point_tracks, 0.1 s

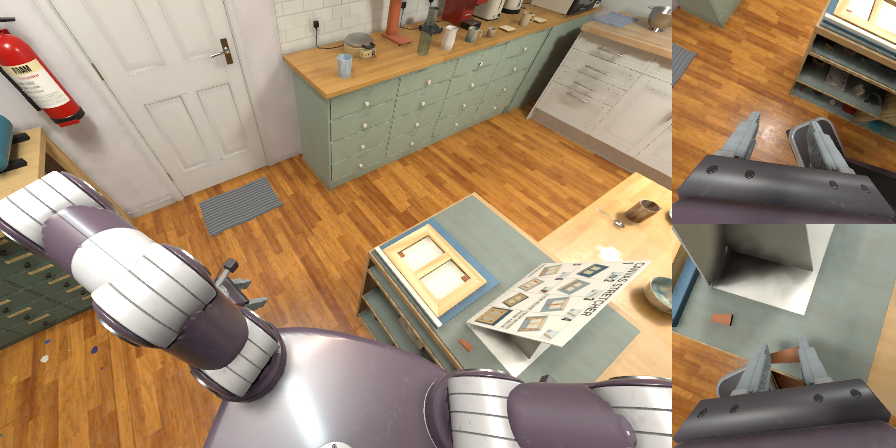R 468 456 735, 26 17 95, 86 40 -30, 39. L -230 193 743, 39 14 91, 73 56 -40, 66. Base. Camera 927, 0 -59 -81
0: (522.7, 409.9, 0.621)
1: (493.6, 381.9, 0.744)
2: (516.2, 394.5, 0.727)
10: (218.8, 297.0, 0.634)
11: (262.1, 302.6, 0.726)
12: (243.5, 282.3, 0.760)
base: (0.000, 0.000, 0.000)

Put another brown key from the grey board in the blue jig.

0: (520.9, 398.4, 0.604)
1: (490.9, 372.4, 0.726)
2: (510.3, 381.0, 0.714)
10: (218.5, 296.9, 0.634)
11: (261.9, 302.6, 0.726)
12: (243.3, 282.3, 0.761)
